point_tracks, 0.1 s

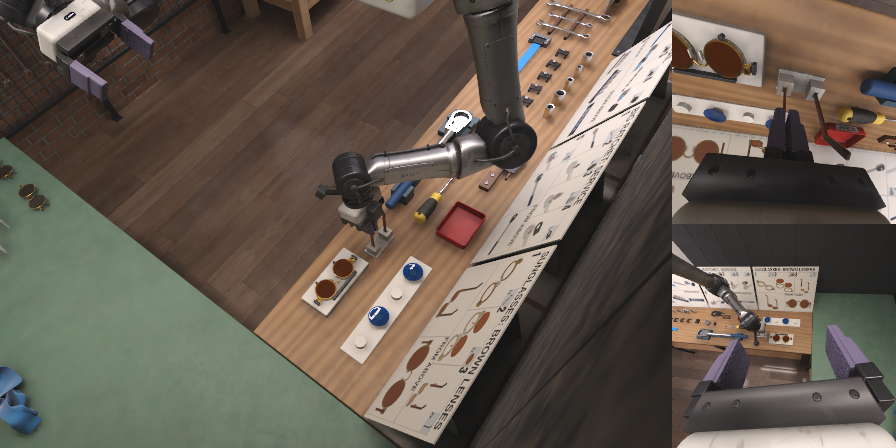R -317 -235 719, 81 57 13, -44 74 -50, 94. L 76 6 1134, 26 62 74, 60 -70 38, 3. Camera 1070, -11 -54 -84
0: (50.1, 14.0, 0.703)
1: (146.2, 43.8, 0.748)
2: (95.1, 88.0, 0.690)
10: (355.8, 191.2, 1.045)
11: (370.4, 222.0, 1.138)
12: (364.6, 229.1, 1.129)

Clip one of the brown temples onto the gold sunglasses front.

0: (50.0, 14.0, 0.703)
1: (146.2, 43.8, 0.748)
2: (95.1, 88.0, 0.690)
10: (354.9, 186.8, 1.032)
11: (369.3, 218.9, 1.124)
12: (364.2, 225.1, 1.116)
